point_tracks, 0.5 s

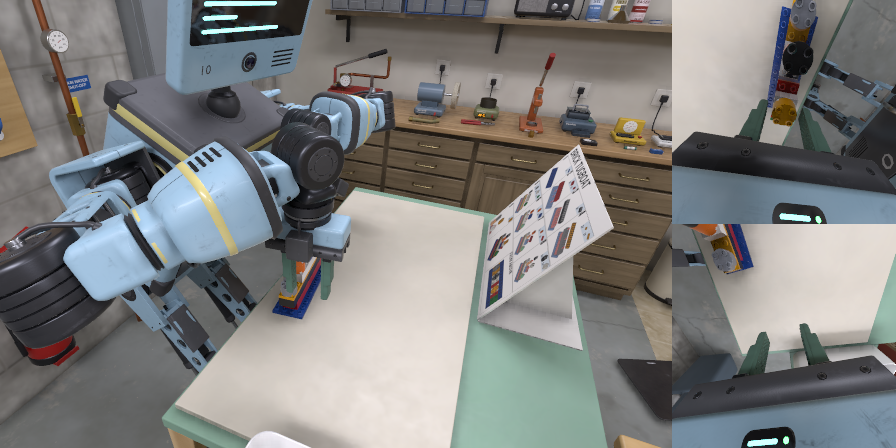R -42 94 585, -3 86 51, 96 16 -21, 44. L -60 8 808, -3 85 52, -96 -17 22, 44. Base. Camera 571, 3 -85 -52
0: (306.9, 216.5, 0.523)
1: (287.7, 281.2, 0.591)
2: (327.5, 289.5, 0.578)
10: (305.8, 174.1, 0.745)
11: (292.2, 224.3, 0.815)
12: (321.2, 229.4, 0.800)
base: (0.000, 0.000, 0.000)

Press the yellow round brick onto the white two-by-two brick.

0: (306.9, 216.5, 0.523)
1: (287.7, 281.2, 0.592)
2: (327.5, 289.4, 0.578)
10: (308.0, 164.3, 0.744)
11: (294.2, 215.4, 0.814)
12: (323.3, 220.4, 0.799)
